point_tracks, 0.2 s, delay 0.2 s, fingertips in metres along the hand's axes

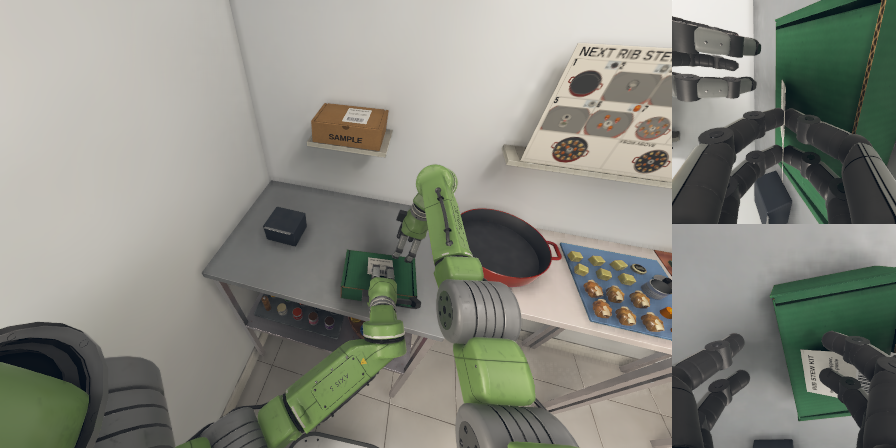R 206 69 801, -11 65 75, -31 69 -65, 65, tips 18 -41 147, 18 40 147, -18 40 147, -18 -40 147. L 129 144 753, 14 -32 94, -7 94 33, 0, tips 18 5 146, 18 -6 147, -18 -6 146, -18 5 145. Base. Camera 752, 0 -69 -72
0: (416.2, 219.5, 0.711)
1: (404.5, 235.5, 0.829)
2: (400.5, 256.5, 0.773)
3 thumb: (0.018, -0.041, 0.147)
4 index: (0.018, 0.040, 0.147)
5 middle: (-0.018, 0.040, 0.147)
6 ring: (-0.018, -0.040, 0.147)
10: (381.2, 297.5, 0.640)
11: (379.5, 276.2, 0.756)
12: (380.4, 270.1, 0.749)
13 thumb: (0.018, 0.005, 0.146)
14 index: (0.018, -0.006, 0.147)
15 middle: (-0.018, -0.006, 0.146)
16 ring: (-0.018, 0.005, 0.145)
base: (0.000, 0.000, 0.000)

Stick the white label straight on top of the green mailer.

0: (397.1, 221.4, 0.740)
1: (389.1, 236.2, 0.858)
2: (384.6, 257.0, 0.802)
4 index: (0.018, 0.041, 0.147)
5 middle: (-0.018, 0.041, 0.147)
6 ring: (-0.018, -0.041, 0.147)
10: (381.5, 292.5, 0.638)
11: (379.0, 278.6, 0.757)
12: (379.9, 272.0, 0.754)
13 thumb: (0.018, -0.004, 0.141)
14 index: (0.018, 0.011, 0.139)
15 middle: (-0.018, 0.009, 0.139)
16 ring: (-0.018, -0.008, 0.139)
